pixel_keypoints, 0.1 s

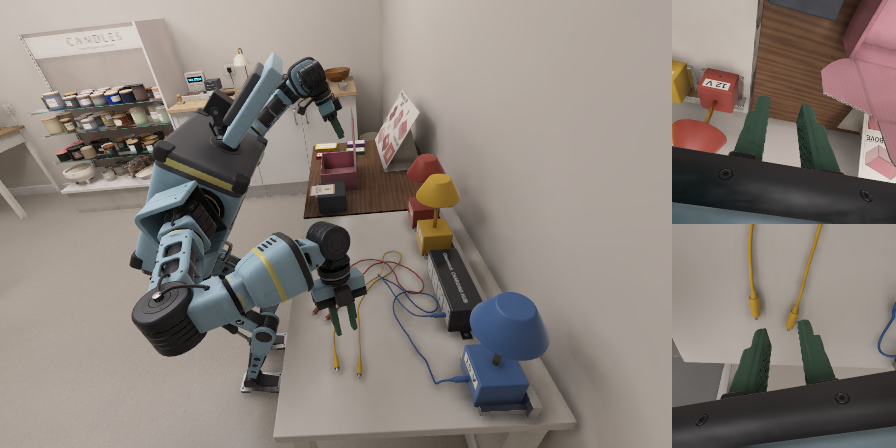R 21 227 705, 18 94 30, 93 -26 25, 26. L 15 -320 1117, 44 73 53, -1 -58 81, 26. Base. Camera 1484, -9 -81 -57

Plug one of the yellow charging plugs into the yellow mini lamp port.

R508606483506684480526676473 L488316500 B500500500
